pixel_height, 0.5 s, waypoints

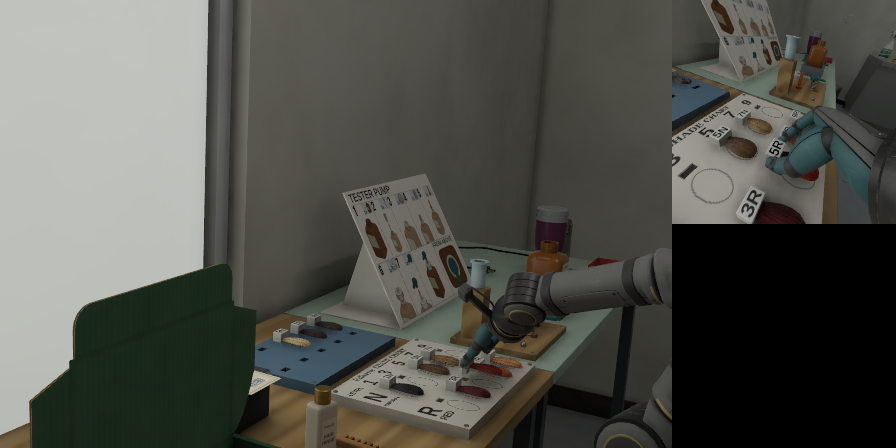R 247 483 1365, -49 83 28, 49 0 87, 12, tips 13 21 104, 13 55 105, 6 38 53. Base. Camera 521, 1 19 98, 100 -5 0

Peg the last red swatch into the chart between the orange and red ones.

R468359034500500500488t501511497i501489497m500500500 B500500500
